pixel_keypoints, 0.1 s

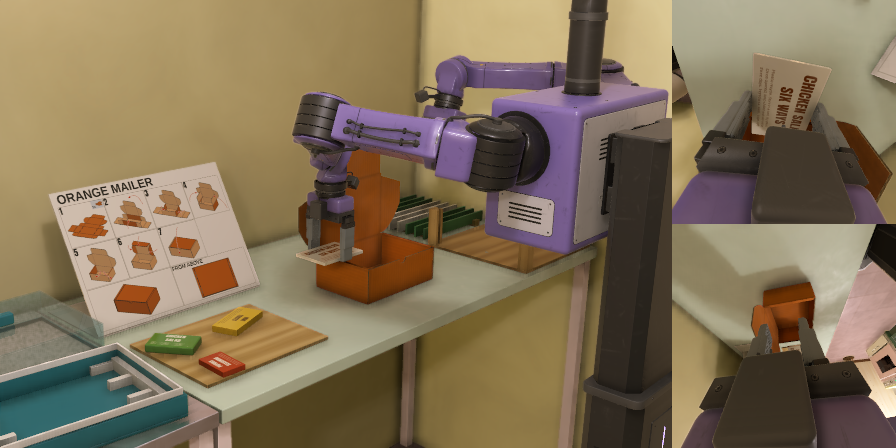R 233 -155 2178, -25 97 3, 73 21 -65, 40. L -13 55 1950, -1 96 29, -73 -21 66, 85. Base. Camera 1554, 1 -96 -29

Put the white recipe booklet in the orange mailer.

R608329500 L522445532505516530538530533
